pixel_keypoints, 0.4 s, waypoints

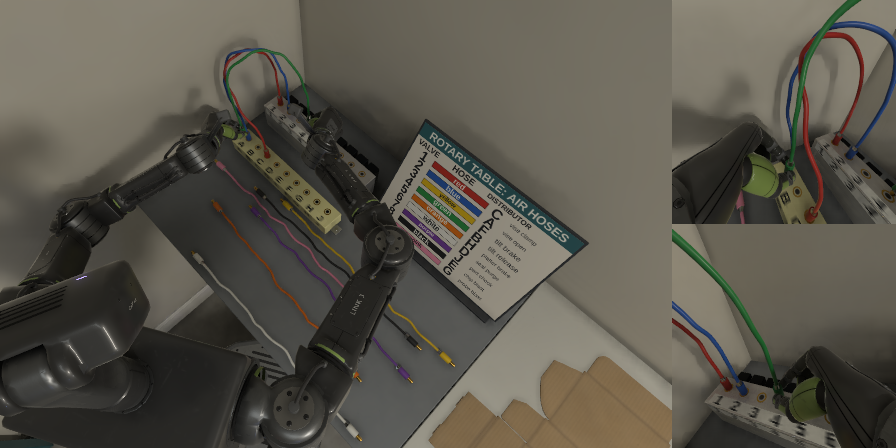R -66 -273 1125, -49 -18 85, 70 -66 26, 2, tips 15 36 124, 16 59 125, 7 46 62, -10 43 55, -23 42 51. L -250 -245 1110, 54 -4 84, 58 75 -33, 2, tips 15 -35 124, 16 -58 126, 7 -45 62, -10 -44 55, -22 -43 50. Base. Camera 1034, 1 -42 -91

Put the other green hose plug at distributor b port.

R495346504471350504475346503t502518493i503482492m500500500r500500500l500500500 L368348500405361501403356499t502483494i503518493m500500500r500500500l501500500 B500500500
